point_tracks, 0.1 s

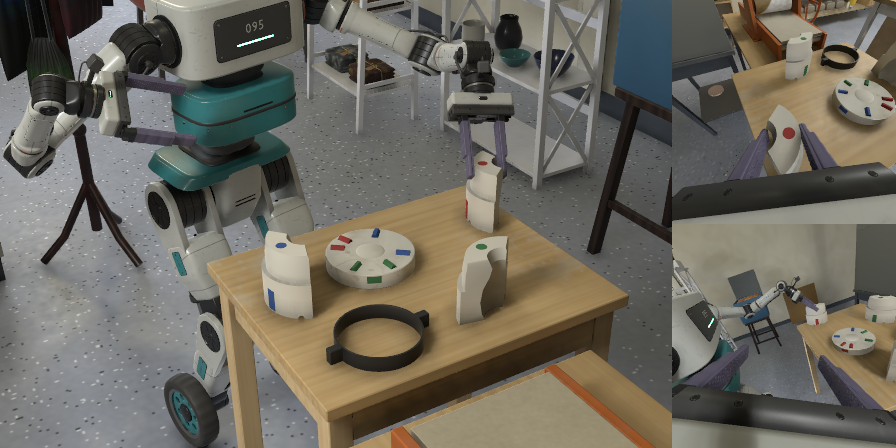R -298 -215 1880, 88 8 47, 23 79 -57, 128. L 304 -105 1947, 5 96 -27, -99 1 -15, 56. Base. Camera 998, -4 -87 -50
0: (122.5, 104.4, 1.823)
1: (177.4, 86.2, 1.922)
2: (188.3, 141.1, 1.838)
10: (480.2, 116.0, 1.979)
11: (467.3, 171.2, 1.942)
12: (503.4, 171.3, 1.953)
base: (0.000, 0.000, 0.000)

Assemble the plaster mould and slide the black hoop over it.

10: (479.5, 111.5, 1.974)
11: (469.1, 166.9, 1.937)
12: (500.5, 166.9, 1.947)
